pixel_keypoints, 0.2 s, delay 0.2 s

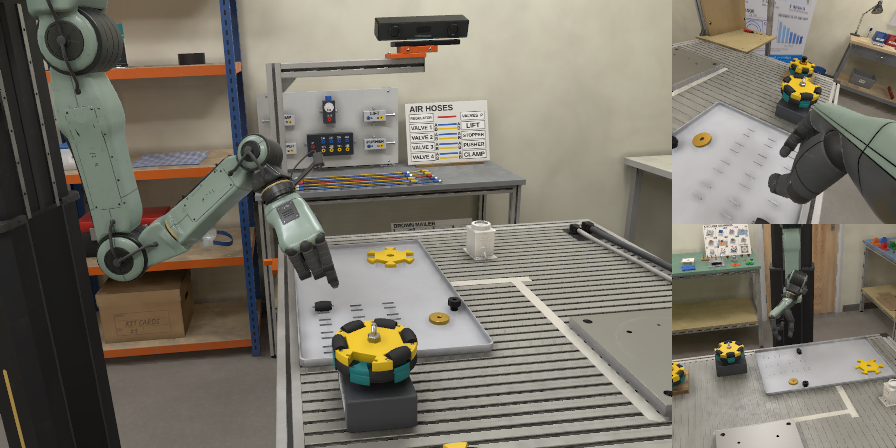R -12 92 1039, 40 81 42, 19 37 -91, 17, tips 20 31 148, 20 81 150, 8 53 89, -14 49 79. Base. Camera 517, -4 -95 -30

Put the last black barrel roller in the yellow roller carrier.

R457512585484581568484591574t500500500i500500500m500500500r500500500 B500500500
